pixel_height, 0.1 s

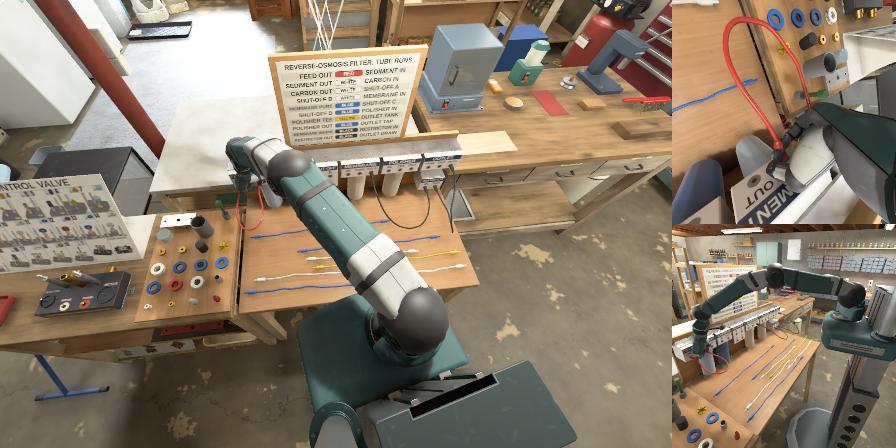R -297 781 659, 37 79 48, -80 54 -27, 2, tips 22 32 108, 19 54 109, 7 45 62. Base. Head -18 58. Camera 980, 0 85 53, 100 0 0

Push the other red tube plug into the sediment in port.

R258182202500501500498t498519487i505478484m500500501 B500500500
